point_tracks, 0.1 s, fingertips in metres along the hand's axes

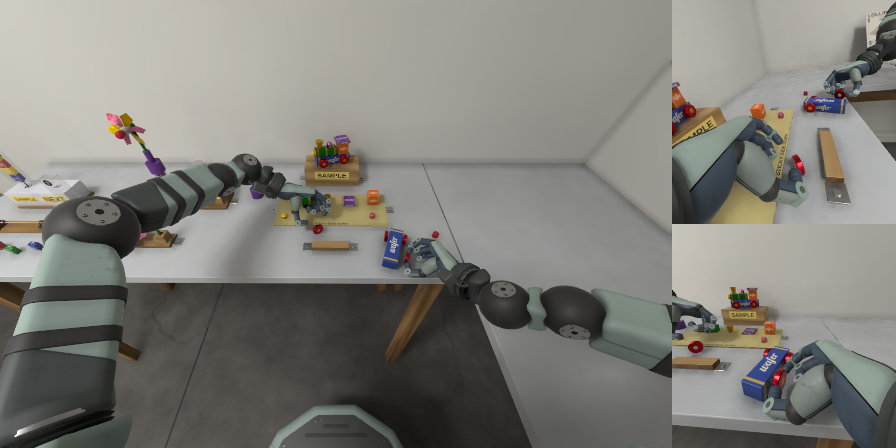R 152 76 539, -72 20 66, 30 -77 56, 13, tips 14 21 91, 14 55 92, 6 37 53, -8 36 47. L -48 -7 607, 39 90 19, -86 43 -27, 25, tips 13 -13 90, 13 -65 91, 5 -37 63, -8 -34 55. Base. Head 0 47. Camera 473, 0 -68 -73
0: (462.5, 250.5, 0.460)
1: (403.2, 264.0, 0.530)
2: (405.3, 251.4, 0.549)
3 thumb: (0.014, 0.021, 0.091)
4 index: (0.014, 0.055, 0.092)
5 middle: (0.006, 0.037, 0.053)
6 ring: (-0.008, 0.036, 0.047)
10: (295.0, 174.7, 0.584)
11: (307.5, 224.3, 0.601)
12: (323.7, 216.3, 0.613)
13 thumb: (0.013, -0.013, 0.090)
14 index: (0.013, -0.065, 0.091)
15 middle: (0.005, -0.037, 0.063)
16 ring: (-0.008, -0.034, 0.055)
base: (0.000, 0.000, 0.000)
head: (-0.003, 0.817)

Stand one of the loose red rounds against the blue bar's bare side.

0: (455.6, 252.1, 0.469)
1: (398.7, 262.5, 0.544)
2: (400.1, 254.9, 0.555)
3 thumb: (0.014, 0.026, 0.089)
4 index: (0.015, 0.048, 0.089)
5 middle: (0.005, 0.037, 0.053)
10: (296.1, 181.3, 0.587)
11: (309.0, 230.3, 0.603)
12: (325.1, 222.1, 0.616)
13 thumb: (0.013, -0.013, 0.091)
14 index: (0.013, -0.065, 0.092)
